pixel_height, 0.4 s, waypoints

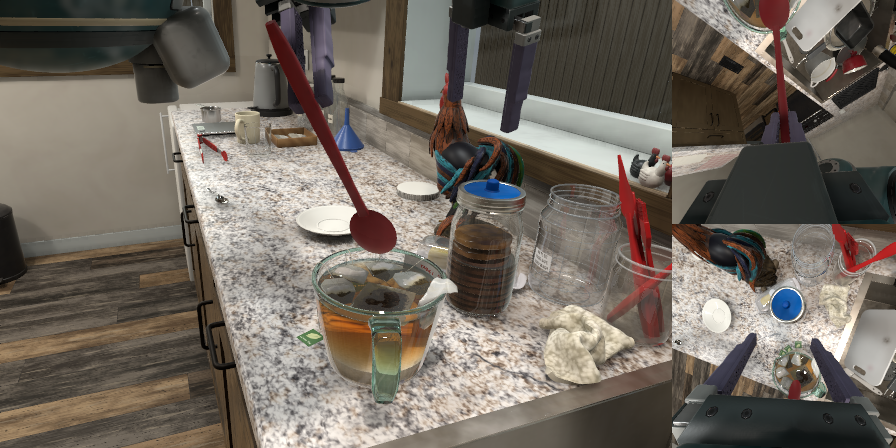R 168 91 570, 10 95 31, 49 23 -84, 80. L -21 61 424, 8 74 -67, 92 -31 -23, 12. Camera 390, 1 39 92, 100 -1 0

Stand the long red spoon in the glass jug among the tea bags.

R480103299 L328204224505501496488
